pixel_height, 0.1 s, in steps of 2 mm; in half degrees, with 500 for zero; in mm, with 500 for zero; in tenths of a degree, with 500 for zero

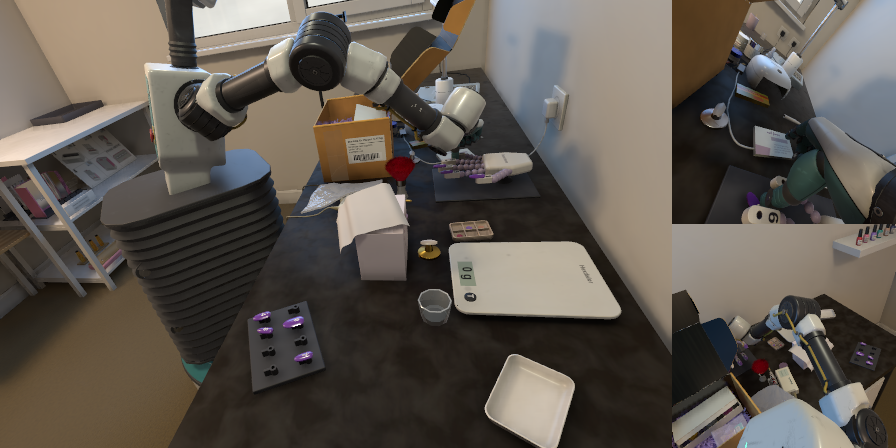R 260 410 882, 8 97 22, 33 -24 91, 62, tips 17 -5 124, 15 100 126, 6 44 74, -10 40 66, -21 39 60. Base. Camera 1195, -9 55 83, 99 16 0

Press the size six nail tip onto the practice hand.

R457153392500500500501t499499500i500500500m500500500r500500501l500500500 B500500500
